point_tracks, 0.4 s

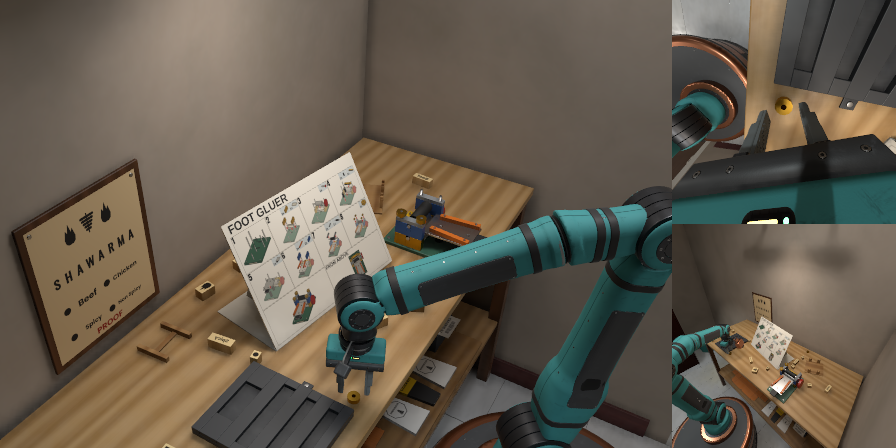R 36 324 1384, -2 81 58, -99 -8 7, 41. Base. Camera 1110, 2 -81 -58
0: (355.5, 342.7, 1.315)
1: (368.6, 387.1, 1.382)
2: (337.9, 384.2, 1.387)
base: (0.000, 0.000, 0.000)

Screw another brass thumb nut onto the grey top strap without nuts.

0: (355.4, 352.4, 1.329)
1: (368.2, 395.9, 1.397)
2: (337.9, 392.9, 1.401)
